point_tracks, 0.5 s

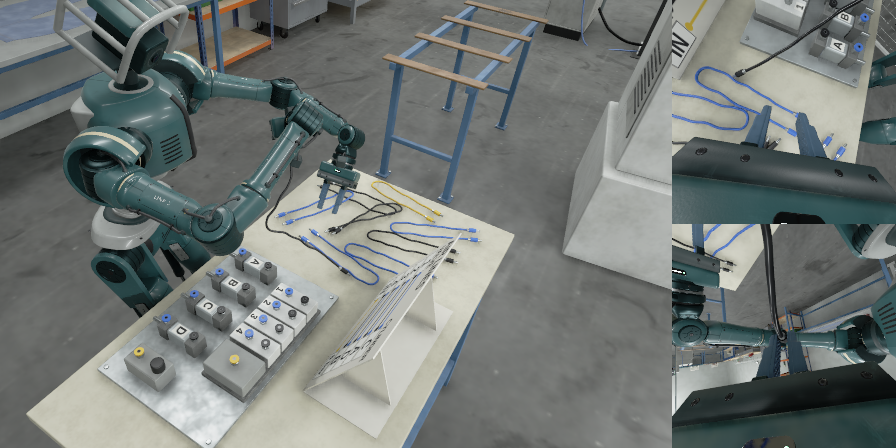R -123 -235 1266, -28 -6 96, -95 17 -27, 11. L -23 -48 1422, -32 94 10, -90 -34 27, 35. Base. Camera 1038, 6 -75 -66
0: (296.2, 124.3, 1.151)
1: (292.5, 129.6, 1.270)
2: (280.5, 131.1, 1.262)
10: (340.5, 166.2, 1.411)
11: (318.3, 203.1, 1.430)
12: (335.8, 209.4, 1.415)
base: (0.000, 0.000, 0.000)

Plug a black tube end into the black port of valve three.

0: (298.3, 118.4, 1.139)
1: (292.2, 124.6, 1.256)
2: (284.5, 125.5, 1.251)
10: (348.0, 176.0, 1.417)
11: (324.6, 212.2, 1.430)
12: (341.8, 218.8, 1.413)
